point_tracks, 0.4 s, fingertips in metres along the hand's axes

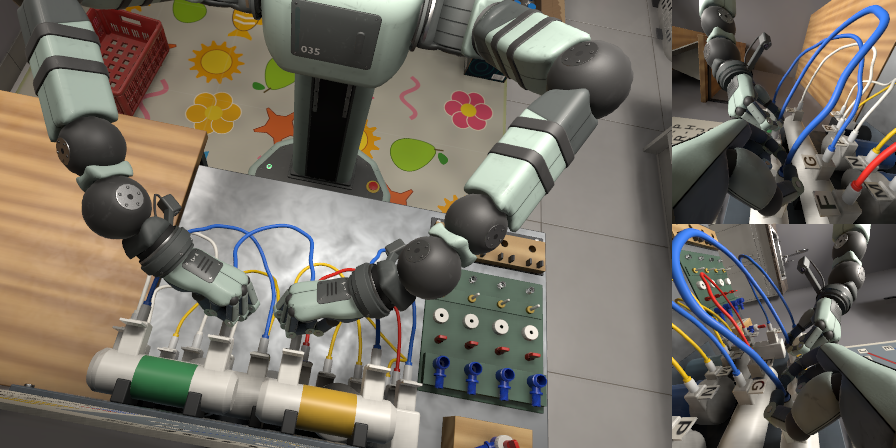R -133 124 622, 6 80 59, 97 9 -22, 0, tips 15 29 90, 16 43 91, 6 38 53, -8 36 47. L -53 139 623, -38 72 58, 92 29 26, 0, tips 15 -30 90, 16 -45 92, 5 -38 53, -8 -36 47. Base. Camera 956, 10 -39 -91
0: (212.5, 246.9, 0.551)
1: (225.1, 317.4, 0.624)
2: (239.4, 319.4, 0.620)
3 thumb: (0.015, 0.029, 0.090)
4 index: (0.016, 0.043, 0.091)
5 middle: (0.006, 0.038, 0.053)
6 ring: (-0.008, 0.036, 0.047)
10: (328.9, 269.1, 0.553)
11: (301.5, 331.9, 0.626)
12: (286.9, 328.4, 0.620)
13 thumb: (0.015, -0.030, 0.090)
14 index: (0.016, -0.045, 0.092)
15 middle: (0.005, -0.038, 0.053)
16 ring: (-0.008, -0.036, 0.047)
base: (0.000, 0.000, 0.000)

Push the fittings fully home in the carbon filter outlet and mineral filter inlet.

0: (214.6, 242.3, 0.553)
1: (226.6, 312.9, 0.627)
2: (241.3, 314.9, 0.623)
3 thumb: (0.016, 0.045, 0.083)
4 index: (0.019, 0.030, 0.083)
10: (329.9, 264.8, 0.556)
11: (302.7, 327.5, 0.629)
12: (288.2, 324.0, 0.624)
13 thumb: (0.016, -0.044, 0.083)
14 index: (0.019, -0.031, 0.083)
15 middle: (0.005, -0.037, 0.053)
16 ring: (-0.008, -0.035, 0.048)
